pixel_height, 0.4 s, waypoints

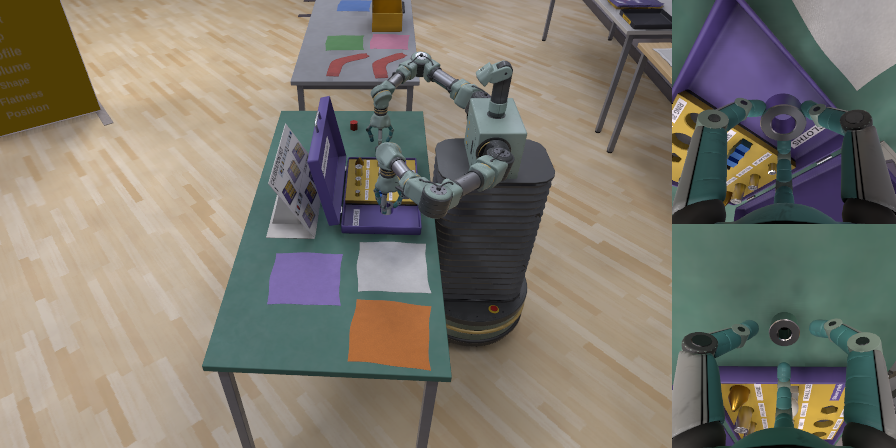R 159 1291 2057, 0 100 0, 83 0 -56, 66, tips 0 -41 146, 36 20 146, -35 20 147. L 150 1250 1533, 0 100 0, -33 0 -95, 46, tips 0 30 147, 27 -16 146, -27 -15 146. Base. Camera 1354, -2 66 75, 100 4 0

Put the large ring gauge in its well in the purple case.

R379141062500500500501t500499500i500500500m500500500 L404182105500500499485t500482494i478513489m522513490 B500500500
